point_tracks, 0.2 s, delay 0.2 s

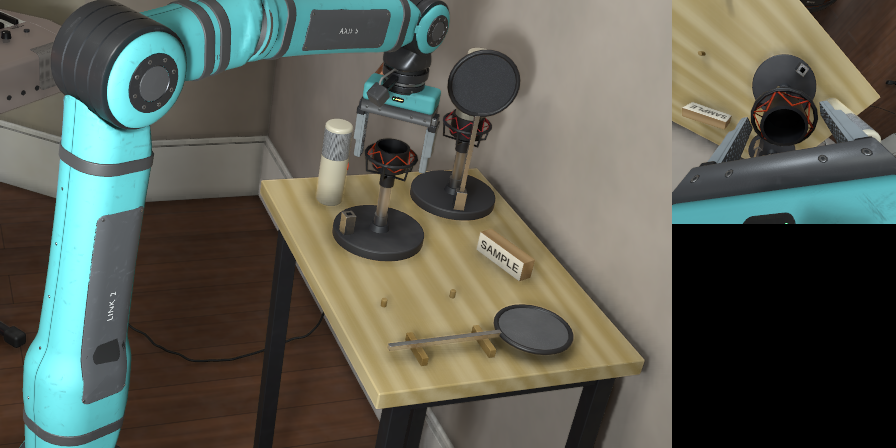R 87 -107 1753, -12 85 51, -94 -26 20, 95. Camera 944, 12 -85 -51
0: (402.4, 84.6, 1.692)
1: (426.0, 163.7, 1.742)
2: (355.7, 145.7, 1.765)

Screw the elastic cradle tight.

0: (402.7, 85.2, 1.691)
1: (416.2, 147.1, 1.788)
2: (363.6, 163.3, 1.717)
